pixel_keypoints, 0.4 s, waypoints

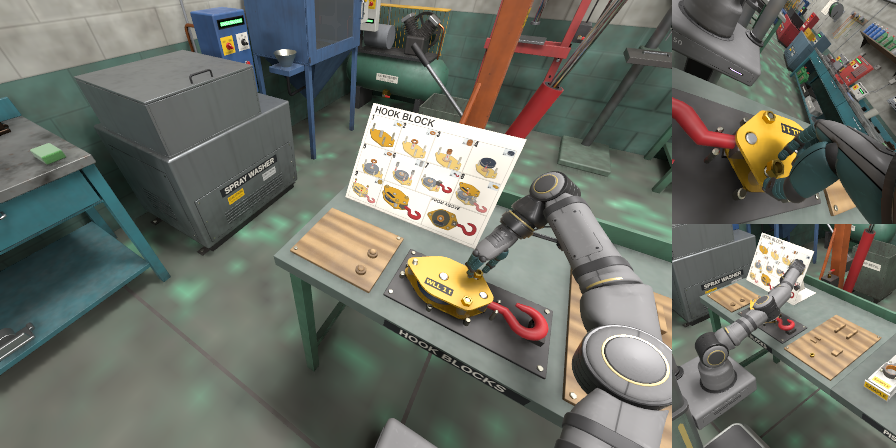R 321 107 638, -1 72 69, -94 23 -24, 16, tips 12 19 104, 13 60 105, 5 36 62. Base. Camera 589, 0 -72 -70

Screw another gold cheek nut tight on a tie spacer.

R662514499646567496635570505t500507500i500492500m500500500 B500500500
